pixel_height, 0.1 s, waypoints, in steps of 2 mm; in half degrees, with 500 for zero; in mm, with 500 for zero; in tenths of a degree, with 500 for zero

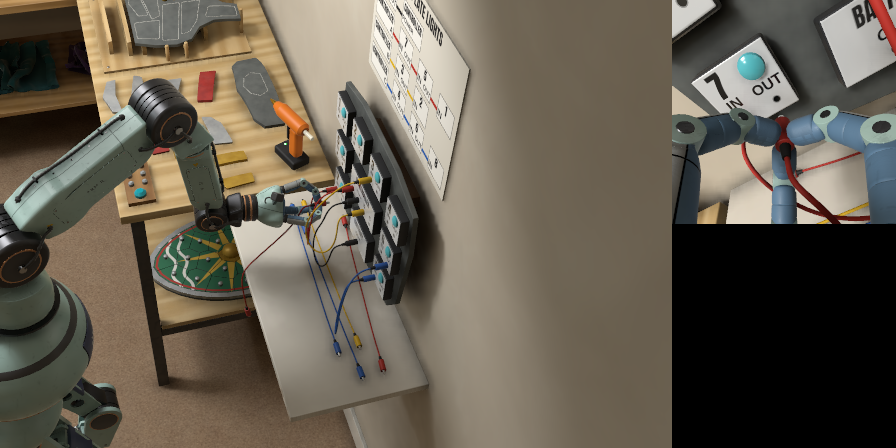R 45 1473 1397, 98 8 20, 3 86 -50, 7, tips 0 -11 132, 10 5 132, -10 6 133. Base. Camera 2425, 4 74 67, 100 -5 0

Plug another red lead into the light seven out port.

R324203476500501499499t500516487i478488480m522487479 B500500500
